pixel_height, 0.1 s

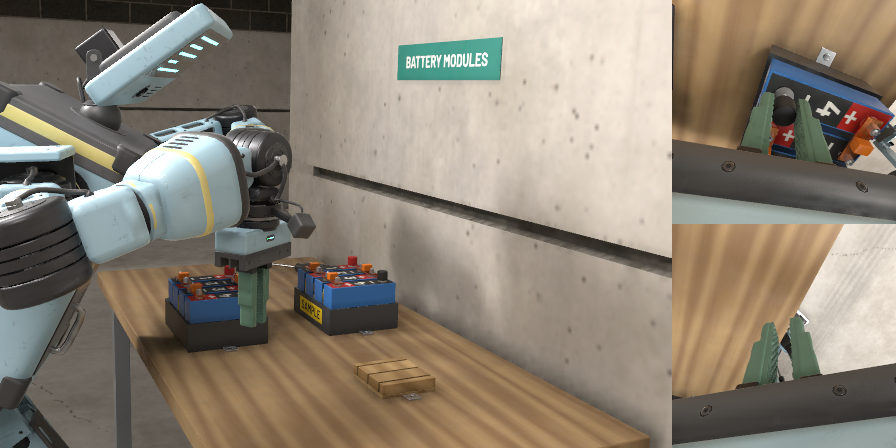R -101 296 979, -1 100 0, -46 0 -89, 13. L -155 365 1457, 0 100 0, -85 0 -53, 20. Base. Camera 495, 0 17 98, 100 -3 0

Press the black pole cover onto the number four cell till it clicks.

R252314198 L251276130500500500480
